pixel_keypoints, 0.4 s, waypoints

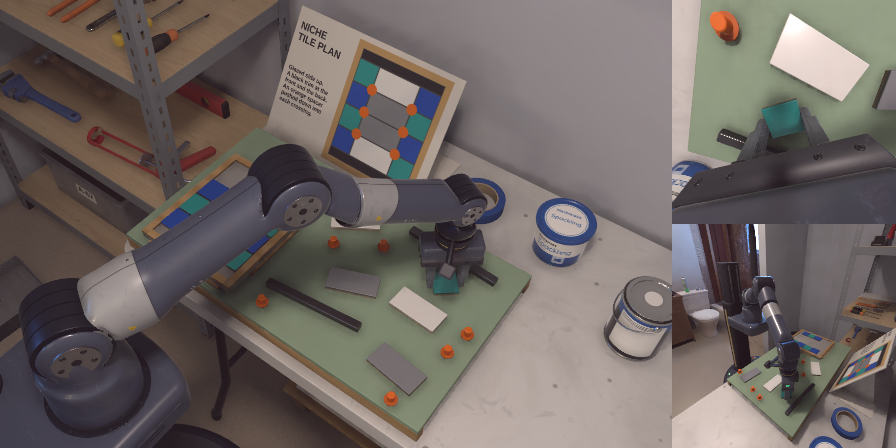R 206 105 1385, 0 65 76, -100 4 -3, 47. Base. Camera 1917, 0 -65 -76

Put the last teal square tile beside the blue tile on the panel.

R615511489623572490592573490 B500500500
